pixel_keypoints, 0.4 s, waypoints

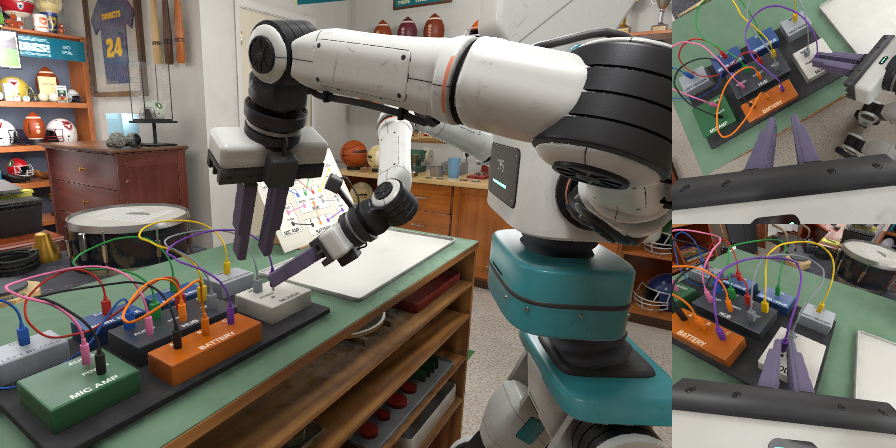R -106 96 830, -78 51 36, 28 -22 93, 10. L -111 30 605, -24 79 57, 85 -12 52, 25. Base. Camera 380, 1 -97 -23

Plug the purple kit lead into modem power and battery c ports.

R492528500440579506444573494 L422390484434516465400522470 B500500500
